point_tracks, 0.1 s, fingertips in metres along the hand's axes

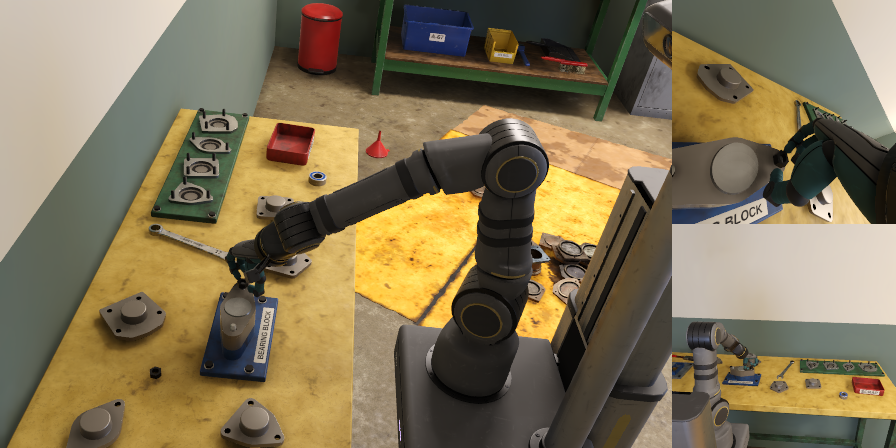R -155 105 1143, -12 80 59, -67 -51 55, 15, tips 14 20 91, 14 59 91, 5 36 62. Base. Camera 836, 11 -81 -58
0: (246.7, 229.1, 1.072)
1: (250.0, 290.6, 1.134)
2: (237.9, 279.2, 1.153)
3 thumb: (0.014, 0.020, 0.091)
4 index: (0.014, 0.059, 0.091)
5 middle: (0.005, 0.036, 0.062)
base: (0.000, 0.000, 0.000)

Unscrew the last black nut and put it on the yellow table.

0: (245.6, 228.7, 1.070)
1: (243.7, 291.1, 1.129)
2: (243.3, 277.1, 1.156)
